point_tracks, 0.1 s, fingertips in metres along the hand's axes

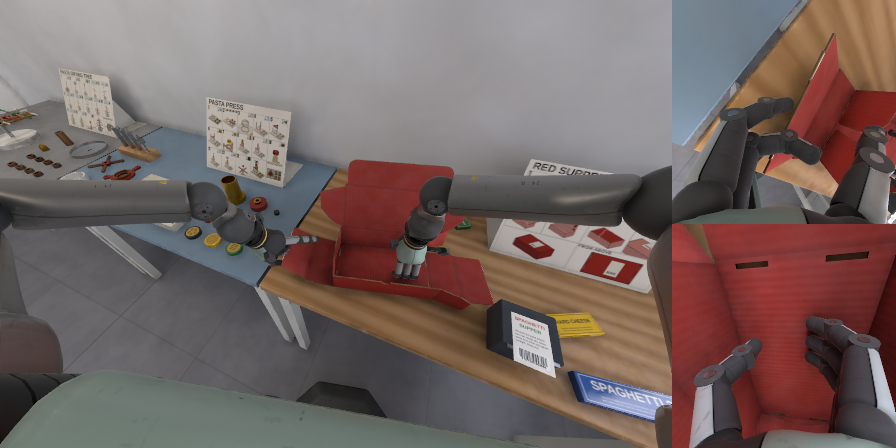R 205 122 700, 2 55 84, -12 83 -54, 51, tips 0 -35 145, 23 33 147, 0 33 146, -23 33 146. L -147 92 689, 30 38 87, 89 -44 -11, 59, tips 0 99 130, 23 1 140, 0 22 97, -23 1 140. Base. Camera 628, 0 -67 -74
0: (411.1, 244.1, 0.599)
1: (400.6, 251.9, 0.719)
2: (401.4, 273.0, 0.681)
3 thumb: (0.000, -0.035, 0.145)
4 index: (0.023, 0.033, 0.147)
5 middle: (0.000, 0.033, 0.146)
6 ring: (-0.023, 0.033, 0.146)
10: (264.6, 240.7, 0.584)
11: (298.4, 247.4, 0.685)
12: (275.9, 258.4, 0.694)
13 thumb: (0.000, 0.099, 0.130)
14 index: (0.023, 0.001, 0.140)
15 middle: (0.000, 0.022, 0.097)
16 ring: (-0.023, 0.001, 0.140)
base: (0.000, 0.000, 0.000)

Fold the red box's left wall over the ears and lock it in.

0: (410.0, 249.0, 0.608)
1: (399.9, 254.1, 0.730)
2: (400.6, 277.5, 0.689)
3 thumb: (0.000, -0.034, 0.145)
4 index: (0.023, 0.041, 0.148)
5 middle: (0.000, 0.040, 0.148)
6 ring: (-0.023, 0.044, 0.149)
10: (262.9, 234.7, 0.585)
11: (299.8, 244.6, 0.675)
12: (277.9, 256.2, 0.688)
13 thumb: (0.000, 0.099, 0.131)
14 index: (0.023, 0.000, 0.140)
16 ring: (-0.023, 0.009, 0.136)
